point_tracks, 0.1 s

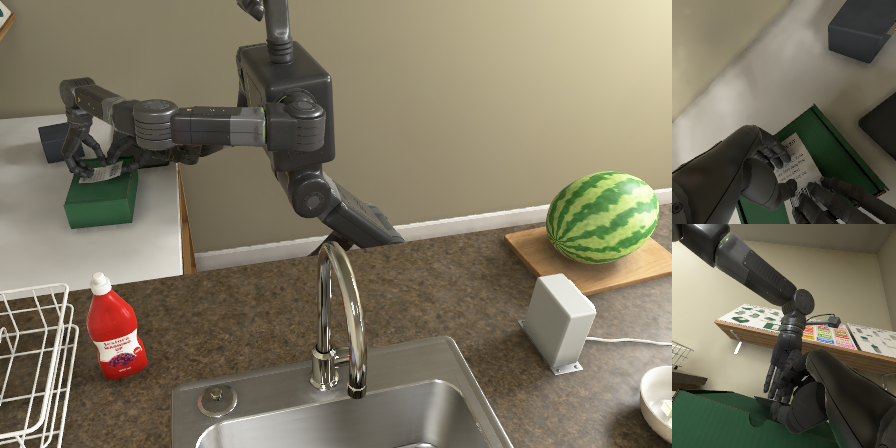R -604 -165 1564, -65 66 -37, -41 -72 -57, 18, tips 15 28 124, 21 61 125, 4 61 125, -13 62 122, -28 64 109. L -660 -158 1553, 40 69 61, 89 -44 -10, 23, tips 15 -27 124, 21 -66 125, 4 -66 125, -12 -66 121, -27 -69 109. Base. Camera 1740, 2 -81 -59
0: (150.3, 136.9, 1.608)
1: (121.1, 168.6, 1.575)
2: (112.4, 157.9, 1.553)
3: (0.015, 0.028, 0.124)
4: (0.021, 0.061, 0.125)
5: (0.004, 0.061, 0.125)
6: (-0.013, 0.062, 0.122)
7: (-0.028, 0.064, 0.109)
10: (64.5, 131.1, 1.480)
11: (101.5, 161.8, 1.551)
12: (88.1, 168.8, 1.555)
13: (0.015, -0.027, 0.124)
14: (0.021, -0.066, 0.125)
15: (0.004, -0.066, 0.125)
16: (-0.012, -0.066, 0.121)
17: (-0.027, -0.069, 0.109)
base: (0.000, 0.000, 0.000)

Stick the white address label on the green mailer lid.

0: (150.5, 137.2, 1.608)
1: (121.5, 169.1, 1.576)
2: (112.4, 157.9, 1.553)
3: (0.015, 0.026, 0.124)
4: (0.021, 0.062, 0.125)
7: (-0.027, 0.064, 0.109)
10: (66.3, 135.4, 1.489)
11: (103.1, 165.7, 1.559)
12: (89.6, 172.7, 1.564)
15: (0.004, -0.065, 0.125)
